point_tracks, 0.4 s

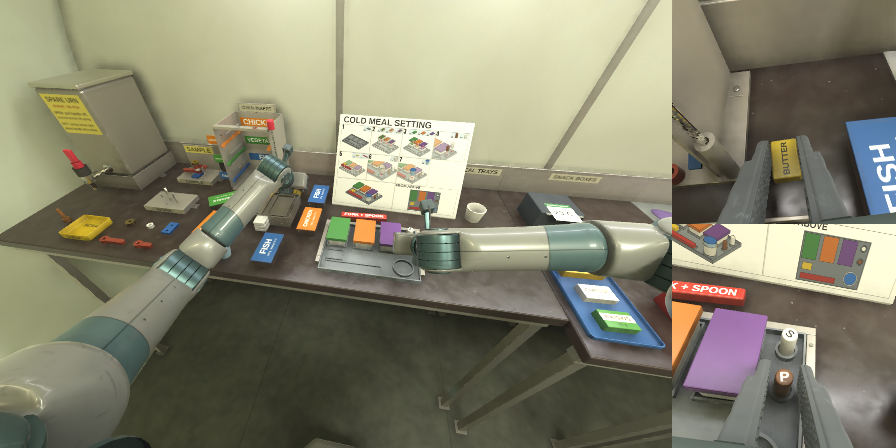R 212 51 698, 12 1 99, 99 10 -12, 28. L -145 -133 922, 8 3 100, 99 8 -9, 26. Base. Camera 543, 0 -74 -67
0: (419.6, 243.9, 0.579)
1: (401.5, 240.0, 0.701)
2: (418.9, 242.0, 0.695)
10: (287.3, 180.8, 0.803)
11: (302.3, 187.8, 0.920)
12: (290.1, 186.9, 0.924)
base: (0.000, 0.000, 0.000)

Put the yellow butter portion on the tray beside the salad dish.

0: (440.7, 220.3, 0.565)
1: (412.0, 219.9, 0.690)
2: (444.9, 224.0, 0.678)
10: (283.4, 169.0, 0.736)
11: (304.3, 179.3, 0.848)
12: (292.6, 177.2, 0.858)
